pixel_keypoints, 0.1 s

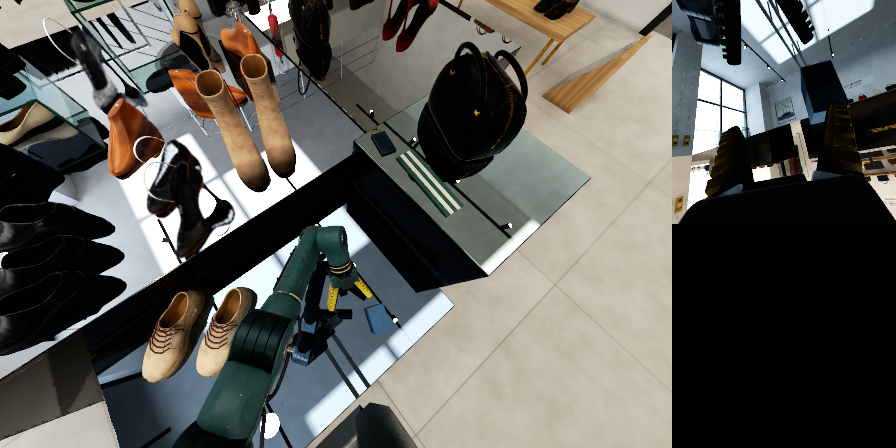R 45 246 703, 23 88 42, 95 -30 12, 92. Base. Camera 804, 0 -36 -93

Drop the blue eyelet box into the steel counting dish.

R507568497499623497532605497 B500500500
